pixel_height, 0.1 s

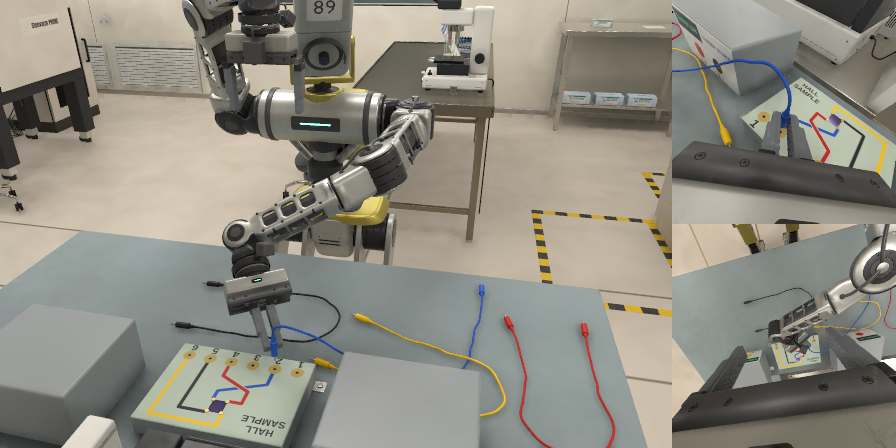R -127 255 948, 0 100 0, 97 0 -24, 110. L -119 599 722, 31 50 -81, -93 1 -36, 11. Base. Camera 684, -1 46 89, 100 2 0

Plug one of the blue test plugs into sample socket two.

R265103429 L272344079500500501489 B500500500
